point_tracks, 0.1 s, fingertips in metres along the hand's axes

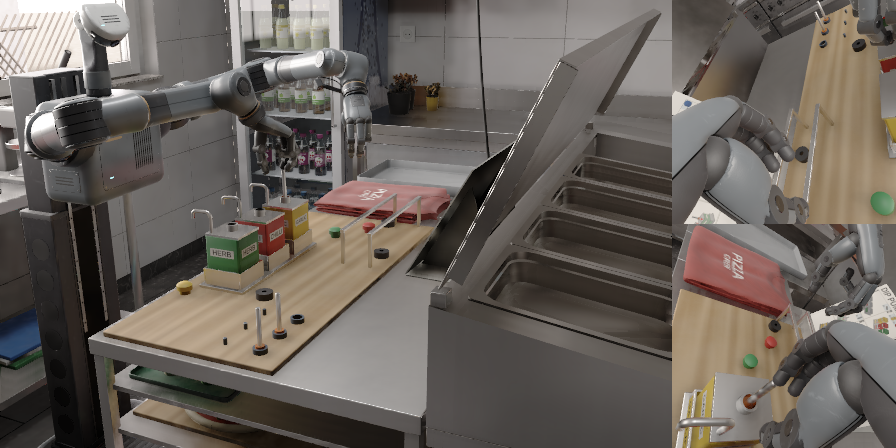R -143 -138 1796, 4 95 32, 83 -21 52, 36, tips 16 20 124, 26 72 124, 6 73 125, -13 40 67. L 43 -188 1903, 1 95 31, -16 -30 94, 36, tips 17 -21 124, 26 -73 124, 6 -73 124, -13 -40 67. Base. Camera 649, -2 -95 -31
0: (271.3, 114.9, 1.757)
1: (264.3, 167.0, 1.781)
2: (284.7, 163.0, 1.810)
3 thumb: (0.016, 0.020, 0.124)
4 index: (0.026, 0.072, 0.124)
5 middle: (0.006, 0.073, 0.125)
6 ring: (-0.013, 0.040, 0.067)
10: (351.7, 100.7, 1.866)
11: (350.0, 146.1, 1.929)
12: (354.0, 150.8, 1.877)
13 thumb: (0.017, -0.021, 0.124)
14 index: (0.026, -0.073, 0.124)
15 middle: (0.006, -0.073, 0.124)
16 ring: (-0.013, -0.040, 0.067)
base: (0.000, 0.000, 0.000)

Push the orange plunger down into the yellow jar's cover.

0: (272.7, 123.1, 1.761)
1: (264.7, 175.0, 1.784)
2: (285.3, 171.3, 1.814)
3 thumb: (0.016, 0.021, 0.124)
4 index: (0.026, 0.074, 0.125)
5 middle: (0.006, 0.074, 0.125)
6 ring: (-0.013, 0.040, 0.066)
10: (352.6, 101.2, 1.866)
11: (350.9, 146.6, 1.929)
12: (354.9, 151.3, 1.877)
14 index: (0.026, -0.073, 0.125)
15 middle: (0.006, -0.073, 0.125)
